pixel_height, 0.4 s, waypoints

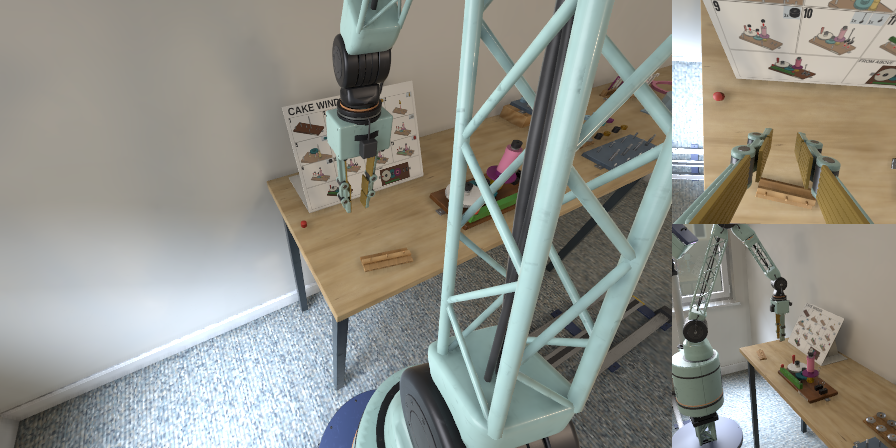R 53 510 563, 3 100 0, 93 -3 36, 38. Base. Camera 608, 0 73 68, 100 0 0

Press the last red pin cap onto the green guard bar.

R301206075500504504500 B500500500
